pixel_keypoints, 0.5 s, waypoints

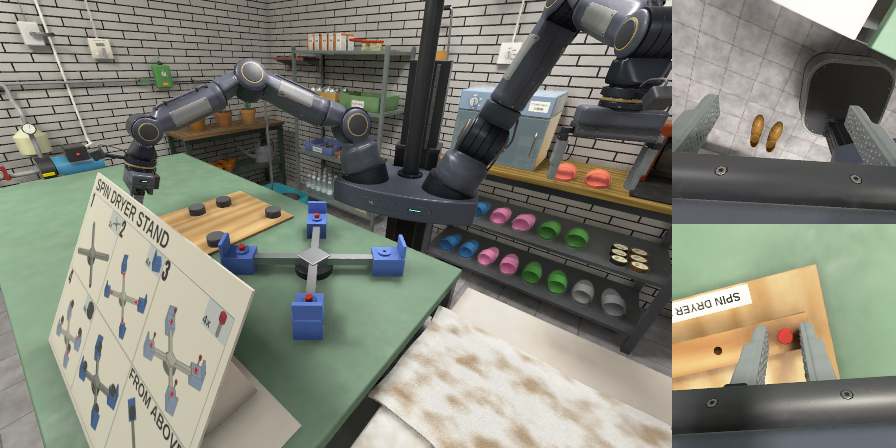R -534 -27 795, -28 92 25, -65 -38 66, 27. L 469 -86 554, -2 88 48, -92 -21 34, 110. Base. Camera 1250, 2 -88 -48

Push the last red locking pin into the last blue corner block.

R304419501300486512298483490 L782326500711421500795437500 B500500500
